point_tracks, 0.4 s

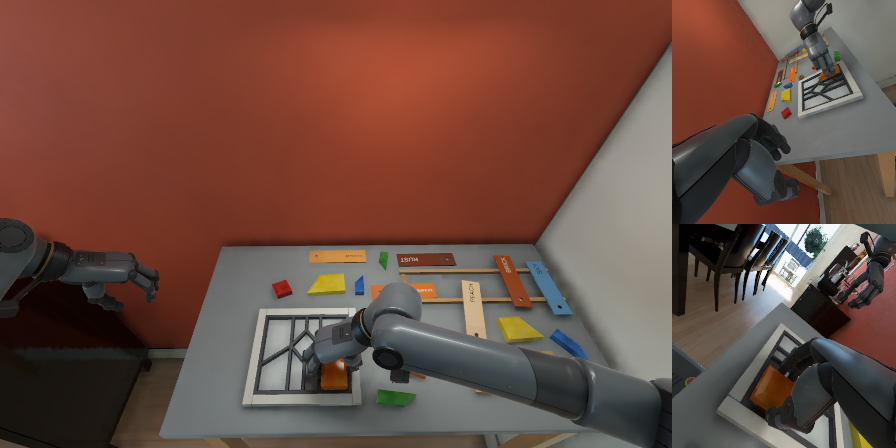R -5 291 625, -1 72 70, -100 0 -1, 48, tips 17 14 123, 26 78 124, 6 78 125, -14 42 56. L -398 148 607, 1 71 70, -88 33 -33, 37, tips 17 -20 124, 26 -74 125, 6 -74 125, -13 -40 67. Base. Camera 683, 0 -71 -70
0: (332.8, 339.9, 0.542)
1: (349.4, 366.7, 0.626)
2: (315.9, 366.9, 0.625)
3: (0.017, 0.014, 0.123)
4: (0.026, 0.078, 0.124)
5: (0.006, 0.078, 0.125)
6: (-0.014, 0.042, 0.056)
10: (98.9, 260.0, 0.523)
11: (115.9, 304.4, 0.598)
12: (147.9, 292.4, 0.617)
13: (0.017, -0.020, 0.124)
14: (0.026, -0.074, 0.125)
15: (0.006, -0.074, 0.125)
16: (-0.013, -0.040, 0.067)
base: (0.000, 0.000, 0.000)

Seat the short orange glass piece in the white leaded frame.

0: (332.8, 340.9, 0.545)
1: (345.6, 367.4, 0.629)
2: (319.7, 367.6, 0.629)
3: (0.018, 0.029, 0.122)
4: (0.025, 0.071, 0.124)
5: (0.006, 0.071, 0.123)
6: (-0.013, 0.042, 0.056)
15: (0.006, -0.073, 0.124)
